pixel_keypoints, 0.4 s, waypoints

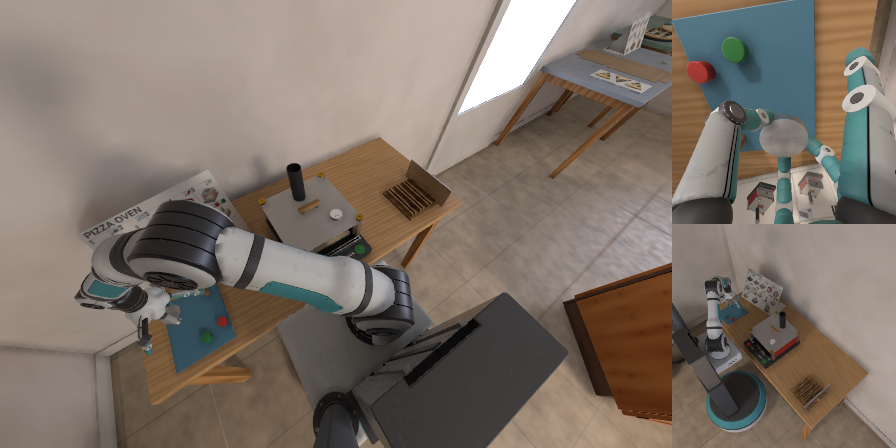R -528 289 715, -1 56 83, -88 -39 26, 51, tips 0 -32 146, 100 -32 140, 20 27 146, -20 28 146, -99 -32 140. Base. Camera 844, 0 -56 -83

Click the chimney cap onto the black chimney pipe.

R319577459351604467338592463t500534480i493502504m481473482r519473483l503501502
